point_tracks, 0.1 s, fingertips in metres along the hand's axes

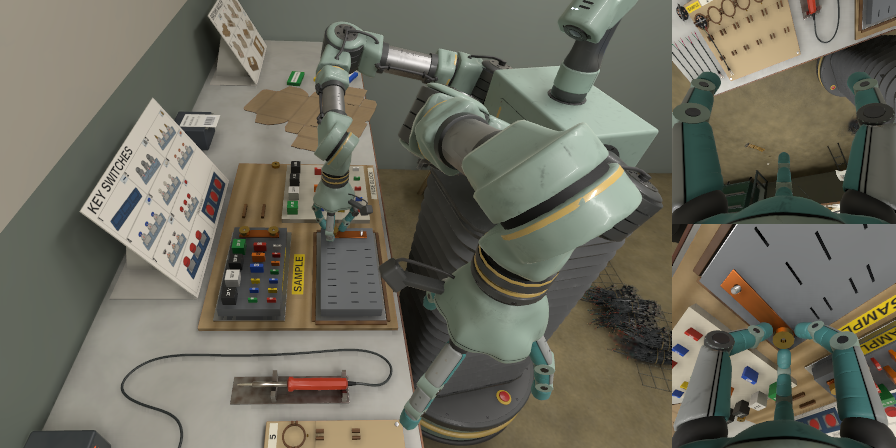R -8 12 975, -4 72 70, -93 22 -28, 31, tips 0 -24 146, 20 11 147, -20 12 146. L 133 150 428, -3 71 70, -21 -69 69, 142, tips 0 82 147, 71 -41 147, -71 -41 147. Base. Camera 754, 4 -72 -70
0: (333.5, 189.9, 0.891)
1: (341.4, 225.8, 0.982)
2: (321.9, 230.5, 0.967)
3 thumb: (0.000, -0.024, 0.146)
4 index: (0.020, 0.011, 0.147)
5 middle: (-0.020, 0.012, 0.146)
10: (494.5, 297.2, 0.344)
11: (431.1, 300.5, 0.484)
12: (496.4, 444.2, 0.372)
13 thumb: (0.000, 0.082, 0.147)
14 index: (0.071, -0.041, 0.147)
15 middle: (-0.071, -0.041, 0.147)
base: (0.000, 0.000, 0.000)

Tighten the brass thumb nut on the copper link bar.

0: (333.8, 190.0, 0.891)
1: (340.3, 227.6, 0.977)
2: (323.8, 228.7, 0.972)
3 thumb: (0.000, -0.019, 0.146)
4 index: (0.015, 0.008, 0.146)
5 middle: (-0.017, 0.010, 0.146)
10: (494.6, 297.2, 0.344)
11: (431.2, 300.6, 0.484)
12: (496.6, 444.2, 0.372)
